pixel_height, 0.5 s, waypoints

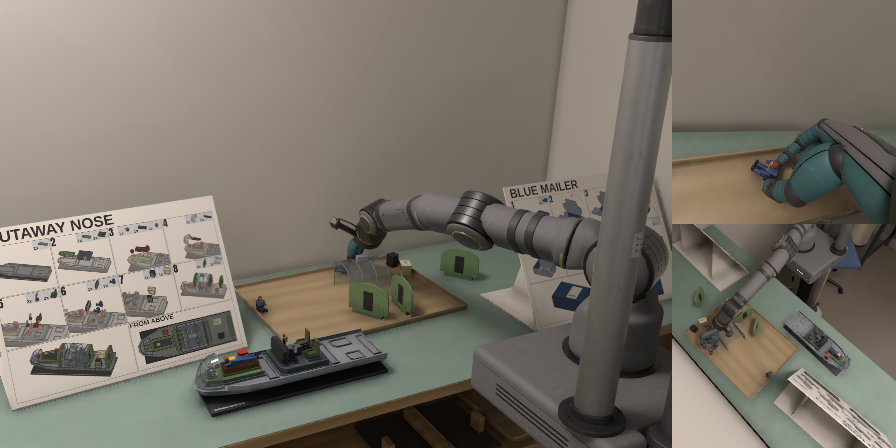R 40 685 1593, -40 91 10, 26 0 97, 11, tips 12 23 104, 13 56 105, 6 36 62. Base. Camera 710, 1 34 94, 100 -2 0

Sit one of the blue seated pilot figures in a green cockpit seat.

R346265024500500500491t500506500i500493500m500500499 B500500500
